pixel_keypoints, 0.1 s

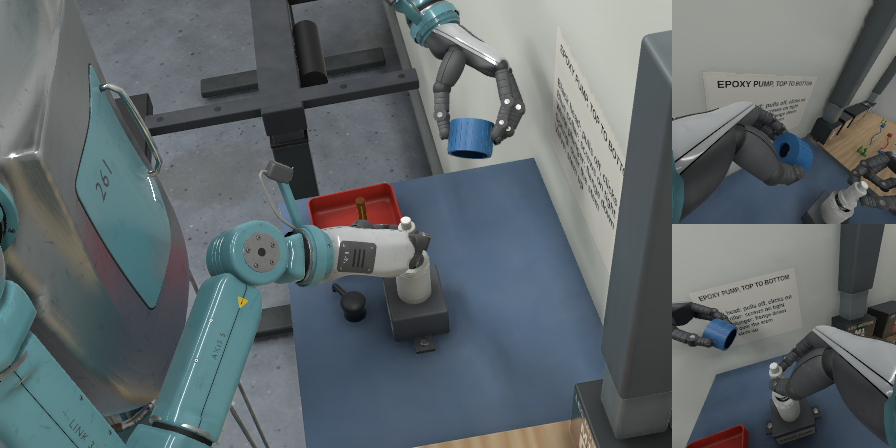R 81 12 1078, 38 -15 91, 91 21 -35, 6, tips 15 33 124, 15 62 125, 7 44 63. L 165 -114 1113, -11 99 -12, -96 -8 25, 45, tips 15 -16 124, 22 -76 126, 4 -76 125. Camera 955, -13 -68 -72

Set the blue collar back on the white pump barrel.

R532541500559511499575517500t501499500m500500500 L643217500614356498655360502t502478496i498514497m500507499
